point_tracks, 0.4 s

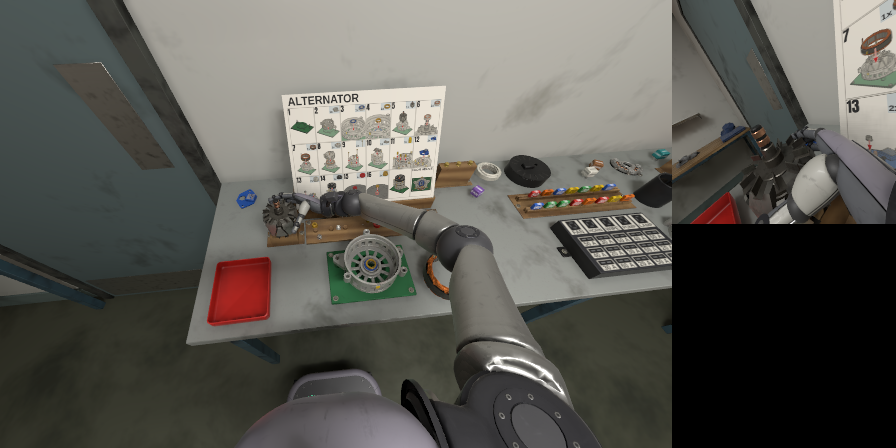R -149 -21 652, -79 60 -15, -59 -66 46, 81, tips 13 -24 96, 17 102 96, 4 103 97, -10 103 94. Base. Head -6 54. Camera 617, 0 -58 -81
0: (315.2, 189.3, 0.670)
1: (289.0, 227.6, 0.629)
2: (270.8, 203.4, 0.675)
3: (0.013, -0.024, 0.096)
4: (0.017, 0.102, 0.096)
5: (0.004, 0.103, 0.097)
6: (-0.010, 0.103, 0.094)
base: (0.000, 0.000, 0.000)
head: (-0.098, 0.949)

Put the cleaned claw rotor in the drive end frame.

0: (315.3, 189.9, 0.672)
1: (289.0, 228.1, 0.631)
2: (270.9, 204.0, 0.677)
3: (0.013, -0.019, 0.099)
4: (0.017, 0.097, 0.099)
5: (0.004, 0.097, 0.100)
6: (-0.010, 0.098, 0.097)
